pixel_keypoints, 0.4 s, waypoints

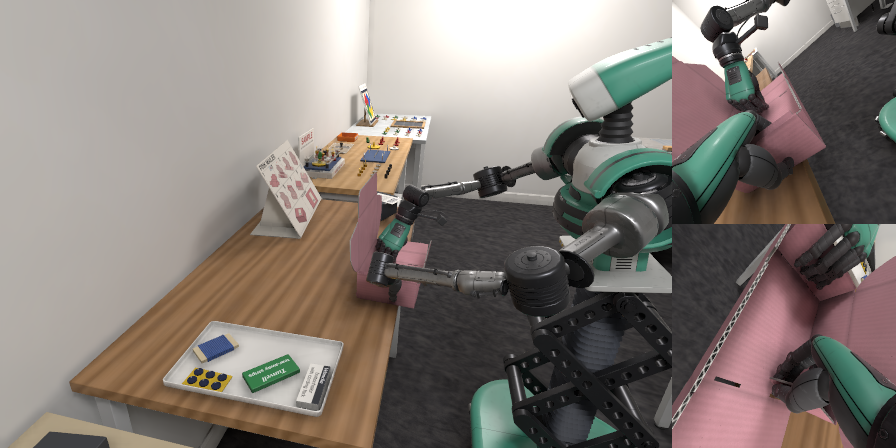R 176 115 1330, -13 70 70, -52 56 -65, 0, tips 16 36 124, 22 49 123, 5 47 124, -12 46 120, -27 48 109. L 158 196 1129, 7 79 60, -30 59 -75, 6, tips 16 -40 122, 21 -61 124, 4 -62 124, -12 -67 121, -27 -87 110. Base. Camera 1437, 1 -92 -40

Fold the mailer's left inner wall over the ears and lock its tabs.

R562515501555551501552556501t500530486i497487494m500494497r500500500l501499500 L556563489556610502557602495t501481491i499515494m500507497r500503500l499498499 B500500500
